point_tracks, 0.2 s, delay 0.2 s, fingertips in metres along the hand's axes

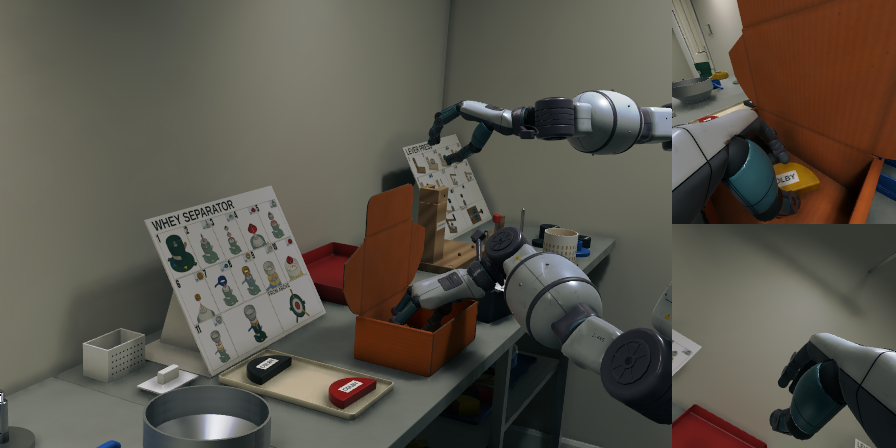R 243 -171 2022, -63 62 47, -62 -77 18, 36, tips 21 30 154, 30 86 154, 6 86 154. L 152 212 1791, -34 77 54, 86 3 51, 48, tips 22 -22 153, 30 -85 154, 5 -96 155. Base. Camera 645, 5 -97 -23
0: (481.1, 110.5, 1.966)
1: (451.3, 156.1, 2.017)
2: (435.4, 137.4, 2.027)
3 thumb: (0.021, 0.030, 0.154)
4 index: (0.030, 0.086, 0.154)
5 middle: (0.006, 0.086, 0.154)
10: (435.7, 285.5, 1.727)
11: (425.2, 329.2, 1.809)
12: (397.2, 330.3, 1.774)
13 thumb: (0.022, -0.022, 0.153)
14 index: (0.030, -0.085, 0.154)
15 middle: (0.005, -0.096, 0.155)
base: (0.000, 0.000, 0.000)

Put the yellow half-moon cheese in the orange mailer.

0: (481.0, 110.5, 1.965)
1: (451.3, 156.1, 2.017)
2: (435.3, 137.3, 2.027)
3 thumb: (0.022, 0.030, 0.154)
5 middle: (0.006, 0.087, 0.154)
10: (435.3, 285.6, 1.727)
11: (429.2, 329.1, 1.814)
12: (392.5, 330.6, 1.769)
13 thumb: (0.022, -0.015, 0.153)
14 index: (0.030, -0.105, 0.155)
15 middle: (0.005, -0.103, 0.155)
